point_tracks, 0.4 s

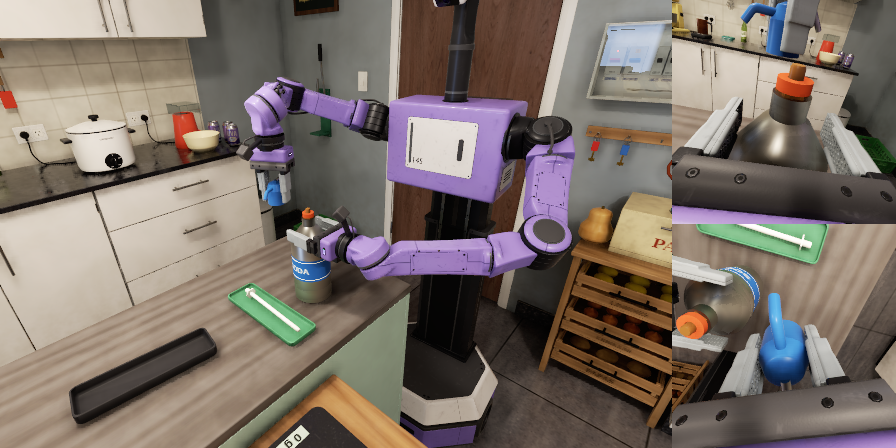R -148 -70 886, 3 89 45, -95 -11 29, 44. L -73 12 871, -74 -28 61, 67 -35 65, 84. Base. Camera 588, -3 -89 -45
0: (269.7, 147.1, 0.832)
1: (287.0, 196.0, 0.877)
2: (263.9, 193.8, 0.895)
10: (342.2, 243.7, 0.797)
11: (320.2, 220.6, 0.904)
12: (289.2, 235.9, 0.837)
base: (0.000, 0.000, 0.000)

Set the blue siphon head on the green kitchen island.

0: (254.2, 178.9, 0.910)
1: (267.0, 223.5, 0.949)
2: (253.6, 218.5, 0.979)
10: (344.5, 228.5, 0.773)
11: (316.2, 209.3, 0.868)
12: (296.1, 218.7, 0.826)
